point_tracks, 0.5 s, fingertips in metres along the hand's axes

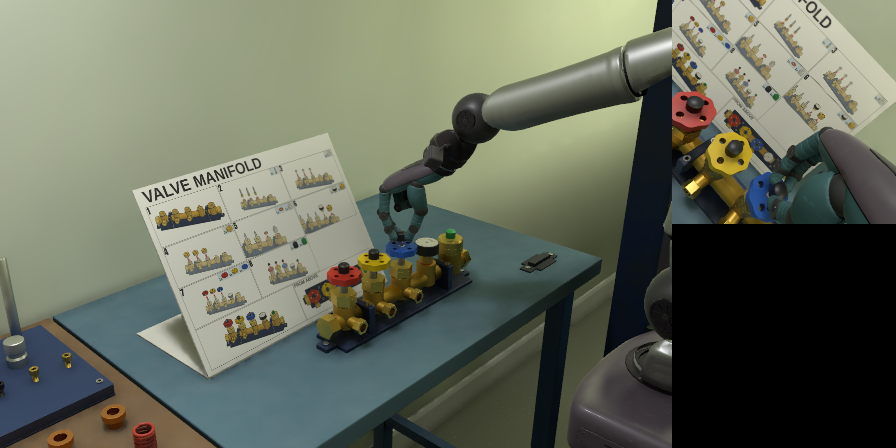R 110 14 1228, 1 92 39, -87 -18 46, 9, tips 16 33 124, 24 57 126, 6 58 125, -10 43 56, -22 42 51. Base. Camera 632, -1 -92 -38
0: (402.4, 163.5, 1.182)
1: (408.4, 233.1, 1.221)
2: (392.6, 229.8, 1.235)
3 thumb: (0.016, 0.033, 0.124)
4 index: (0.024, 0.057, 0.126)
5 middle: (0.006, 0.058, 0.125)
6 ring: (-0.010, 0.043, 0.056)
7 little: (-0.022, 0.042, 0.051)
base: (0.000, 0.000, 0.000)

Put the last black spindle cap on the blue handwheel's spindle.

0: (402.6, 168.0, 1.185)
1: (406.1, 236.8, 1.227)
2: (395.3, 234.5, 1.236)
3 thumb: (0.016, 0.041, 0.121)
4 index: (0.023, 0.052, 0.124)
5 middle: (0.006, 0.052, 0.124)
6 ring: (-0.011, 0.043, 0.056)
